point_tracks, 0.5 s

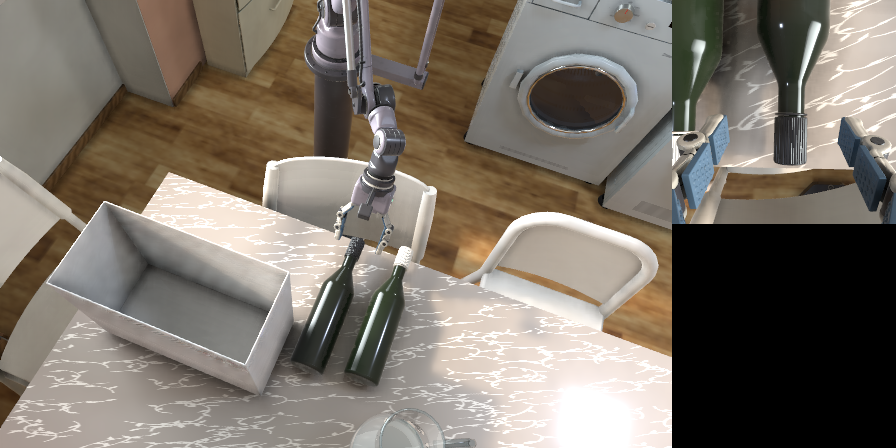R 50 35 1089, -21 79 57, -93 -34 12, 80. Camera 1081, 5 -46 -88
0: (372.7, 193.0, 1.021)
1: (380.6, 247.3, 1.083)
2: (336.7, 231.3, 1.096)

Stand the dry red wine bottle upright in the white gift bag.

0: (367.3, 202.3, 1.042)
1: (372.3, 253.8, 1.106)
2: (335.4, 240.3, 1.117)
